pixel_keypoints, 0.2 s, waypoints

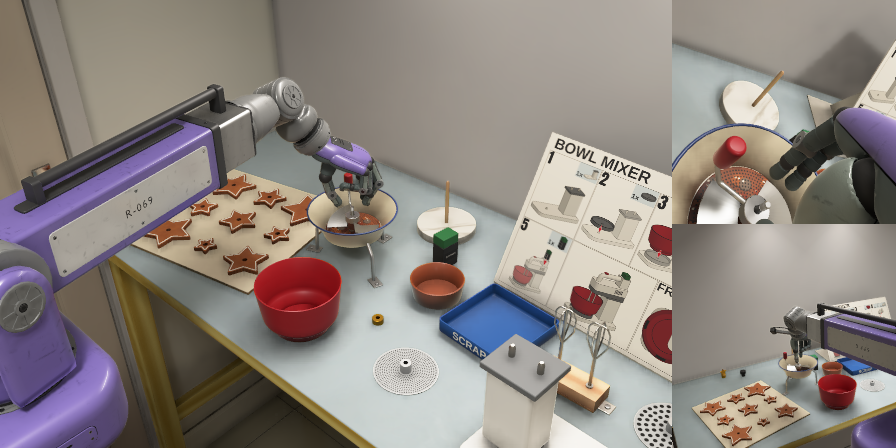R 27 -46 1316, 6 83 55, 99 -12 8, 33, tips 15 24 122, 24 71 123, 6 72 123, -9 32 78, -18 32 70. Base. Camera 1683, -5 -83 -56

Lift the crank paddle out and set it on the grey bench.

R511377504498469504530465504t500500500i500500500m501500500r500499499l501500500 B500500500
